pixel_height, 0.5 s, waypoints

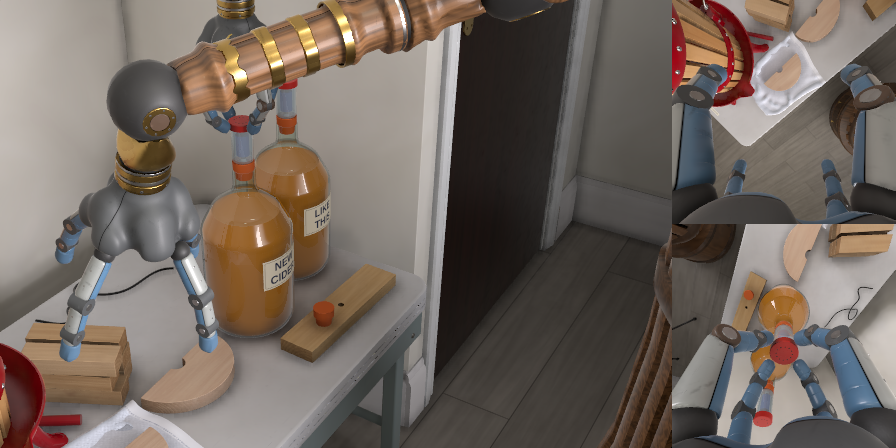R -155 671 1434, -1 100 0, -64 -1 77, 48, tips 0 -34 179, 34 0 178, 0 34 178, -34 0 178. L -239 667 922, -18 97 16, 50 -5 86, 195, tips 0 110 179, 110 0 179, 0 -110 179, -110 0 179. Camera 1084, 0 52 85, 100 -1 0

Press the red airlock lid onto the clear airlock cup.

R240108428499500499480t500512500i489500500m500489500r511500500 L134293417
